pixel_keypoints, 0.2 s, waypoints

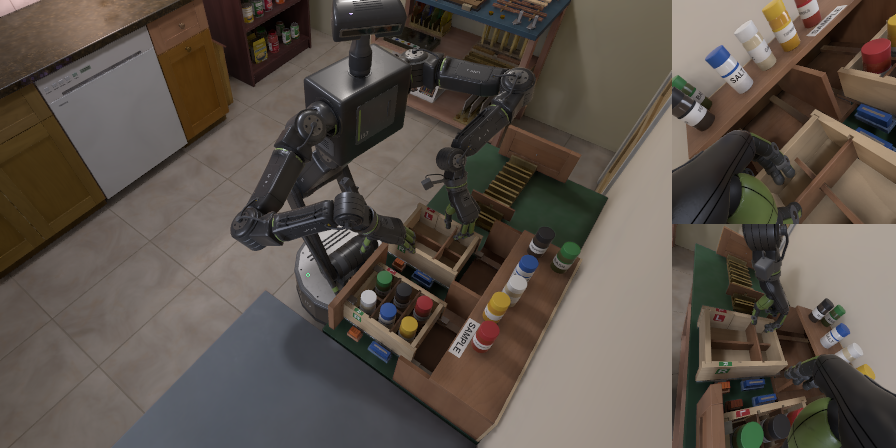R 129 56 1152, 1 60 80, 98 -18 12, 96, tips 15 -12 123, 21 106 124, 4 106 125, -13 107 122, -28 104 102. L 352 19 1331, -8 63 77, -58 -66 47, 26, tips 14 -26 124, 24 -67 126, 6 -67 125, -10 -40 66, -21 -39 60. Base. Camera 1213, -1 -61 -79

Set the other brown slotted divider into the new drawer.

R552488500527537500570525500 L635458507617487510628508504t500500500i500500500m500500500r500500500l500500500 B500500500
